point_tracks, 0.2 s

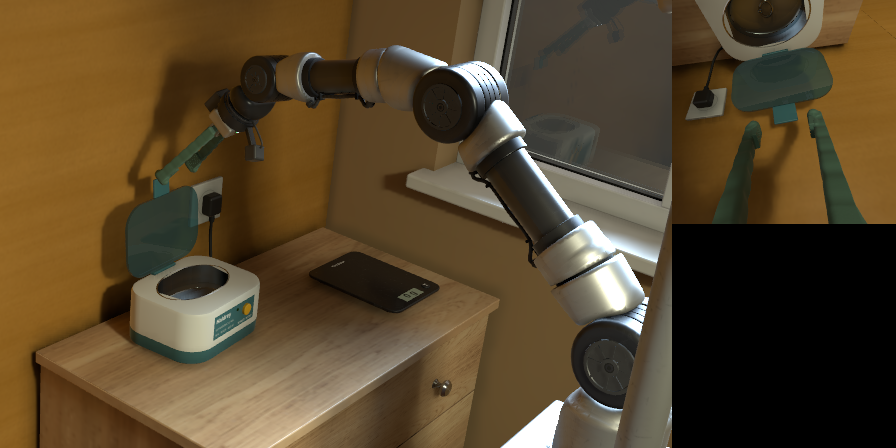R -264 -93 1886, -63 51 58, -51 29 -81, 65. Camera 987, 11 -91 -39
0: (219.0, 128.1, 1.816)
1: (193.5, 161.6, 1.921)
2: (162.3, 174.4, 1.852)

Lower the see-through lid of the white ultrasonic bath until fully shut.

0: (218.1, 128.4, 1.818)
1: (192.7, 161.9, 1.922)
2: (161.5, 174.6, 1.853)
